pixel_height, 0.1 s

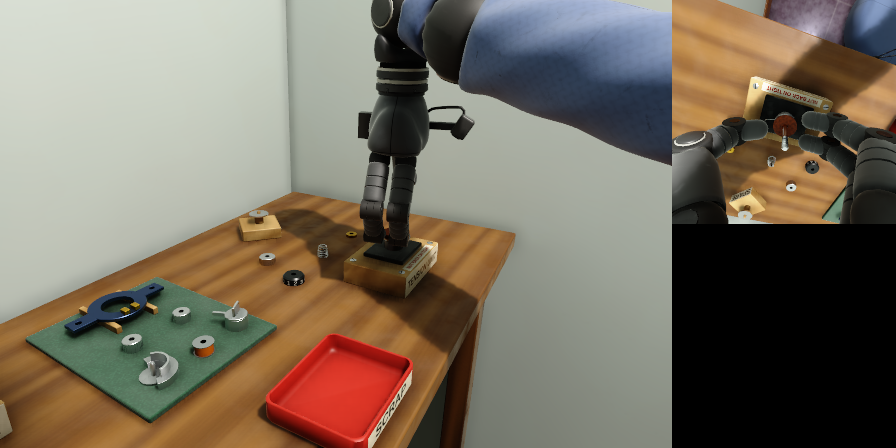R 77 232 561, 0 100 0, -28 0 -96, 38, tips 0 -31 159, 15 30 160, -15 29 160. Base. Camera 289, 0 37 93, 100 -1 0

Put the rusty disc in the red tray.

R393231057500500500493t500505500i500495500m500495500
